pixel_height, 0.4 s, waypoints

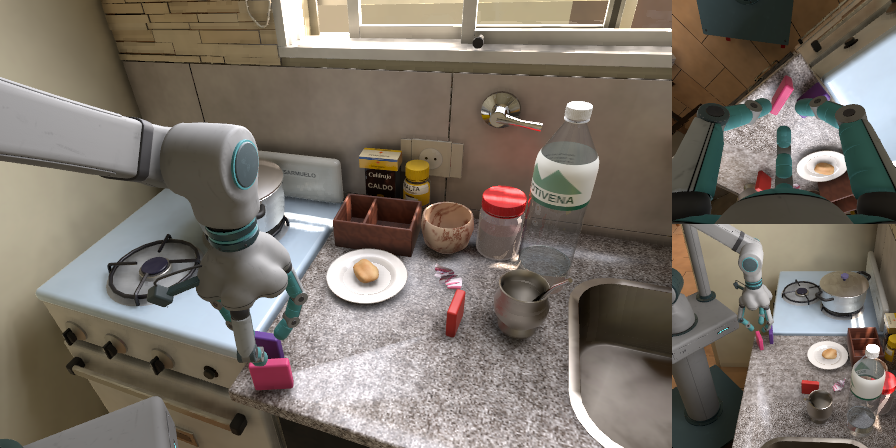R -150 502 440, 0 100 0, 1 0 100, 36, tips 0 -29 179, 24 14 178, -24 14 178. Camera 608, -5 58 81, 100 9 0

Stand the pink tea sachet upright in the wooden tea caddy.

R263343092500500500502t500501500i502501501m498501501
